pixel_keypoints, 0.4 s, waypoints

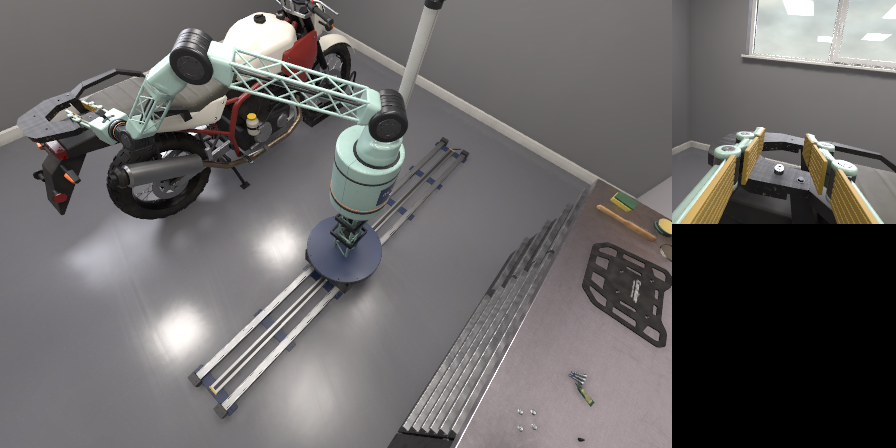R -1066 -473 1315, -87 -42 27, 50 -70 51, 60. Base. Camera 2066, 10 -53 -85

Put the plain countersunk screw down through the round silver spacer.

R264344497237337497255323497 B500500500
